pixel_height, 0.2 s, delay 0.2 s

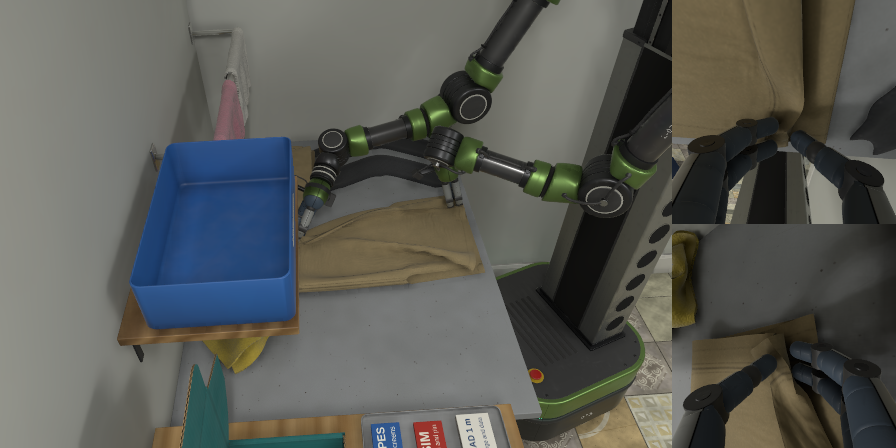R -126 971 994, -44 80 -41, -4 44 90, 13, tips 0 -15 145, 12 14 146, -12 14 147. L 272 969 1119, 26 97 1, -4 0 100, 11, tips 0 15 145, 12 -14 146, -12 -13 146. Base. Camera 1001, -2 68 73, 100 3 0

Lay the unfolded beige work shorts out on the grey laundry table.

R296233029519500502510t500495500i500505500m500505500 L451197029500500500511t500504500i500495500m500494500 B500500500
